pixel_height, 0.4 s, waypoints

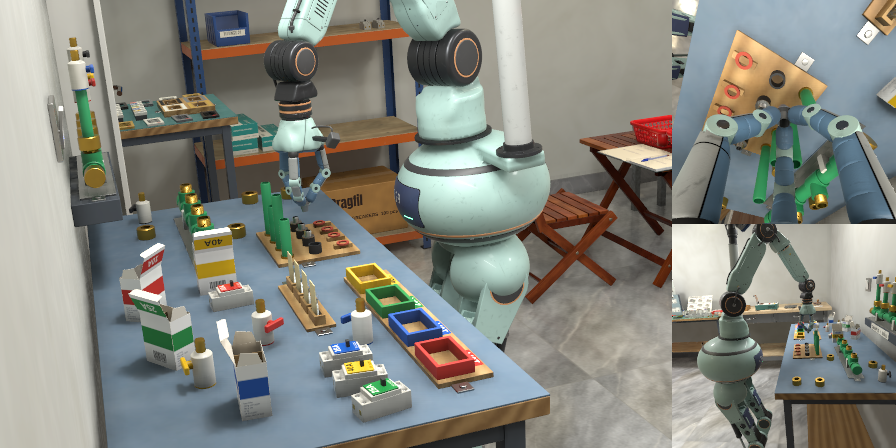R -97 454 1606, 0 100 -1, -96 -1 -29, 10, tips 0 -12 146, 11 7 147, -11 7 147. Base. Camera 574, -2 30 95, 100 8 0

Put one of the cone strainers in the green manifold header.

R262172171501500500490t500507497i490494494m510494494 B500500500
